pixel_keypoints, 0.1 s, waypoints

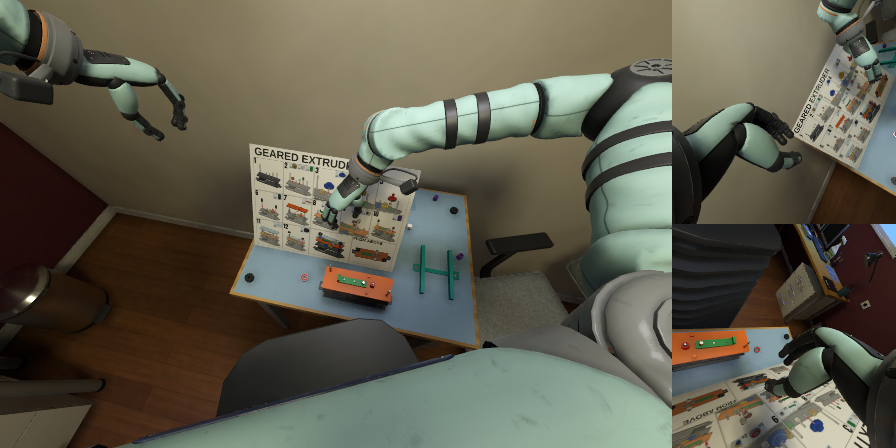R 23 -12 536, 11 48 87, -91 41 -11, 34, tips 12 18 105, 17 67 105, 4 64 105. L -255 -147 371, -1 52 85, -59 69 -43, 20, tips 13 -23 105, 20 -56 105, 5 -56 105. Base. Head -13 54. Camera 679, 1 -53 -85

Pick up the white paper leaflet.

R499408493518465479498470498t500502500i500492500m500495500 L268214498318367496344343501t500500500i500500500m500500500 B500500500 E500499
